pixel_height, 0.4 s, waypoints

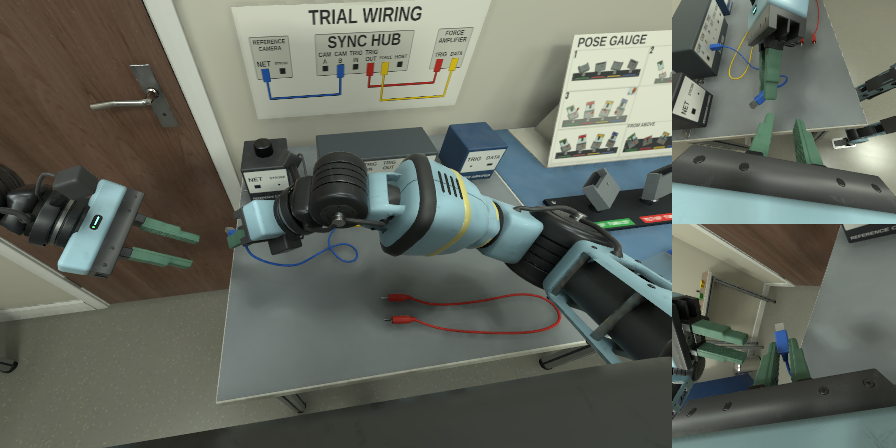R -155 354 259, -77 63 11, 57 59 57, 15. L -224 330 222, 71 69 13, -8 27 -96, 28. Base. Head -8 50. Camera 459, 0 77 64, 100 0 0

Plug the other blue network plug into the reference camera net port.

R246215091522538468485 L185256114470467505500 B500500500
